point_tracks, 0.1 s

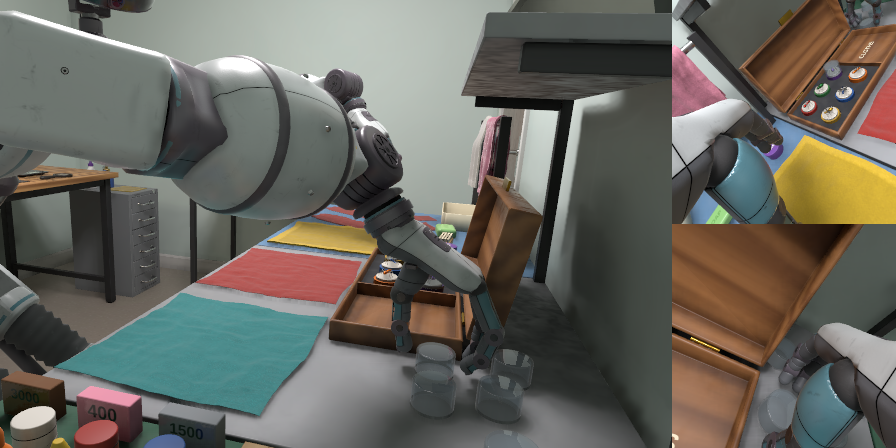R 132 159 608, -6 97 22, 92 14 -36, 64, tips 21 16 153, 30 100 155, 6 100 155. L 80 -132 1217, -5 97 22, -74 -19 65, 119, tips 22 14 152, 30 -130 154, 6 -130 154. Camera 1096, 6 -97 -22
0: (446.3, 256.6, 0.582)
1: (404.6, 337.8, 0.623)
2: (469.3, 352.5, 0.593)
3: (0.021, 0.016, 0.153)
4: (0.030, 0.100, 0.155)
5: (0.006, 0.100, 0.155)
10: (368.8, 125.4, 1.191)
11: (345.6, 169.4, 1.263)
12: (387.1, 175.6, 1.172)
13: (0.022, 0.014, 0.152)
14: (0.030, -0.130, 0.154)
15: (0.006, -0.130, 0.154)

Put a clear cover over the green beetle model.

0: (445.6, 262.0, 0.583)
1: (404.1, 342.6, 0.624)
2: (468.7, 357.5, 0.594)
3: (0.021, 0.015, 0.153)
10: (368.8, 125.3, 1.191)
11: (345.6, 169.3, 1.263)
12: (387.2, 175.4, 1.172)
